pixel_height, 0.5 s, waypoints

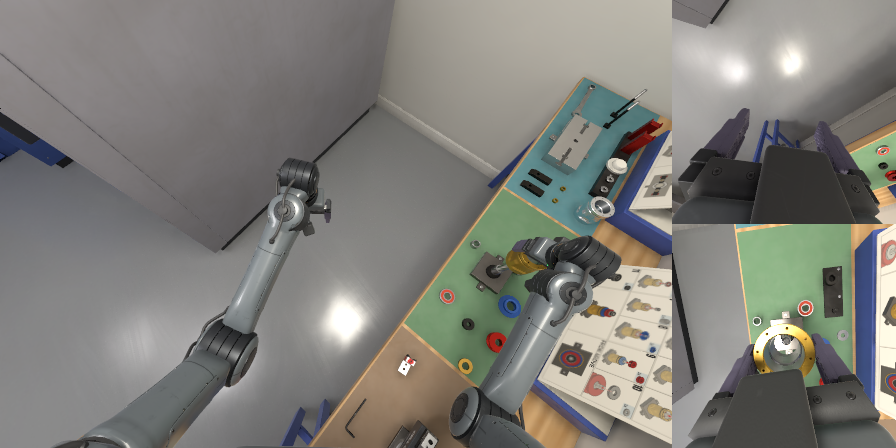R 514 708 186, 20 94 28, 81 0 -59, 76. L -75 712 299, 0 100 0, 100 0 -2, 94. Base. Camera 929, 0 93 36, 100 0 0

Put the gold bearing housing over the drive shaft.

R516261149500500500490 L308216217 B500500500
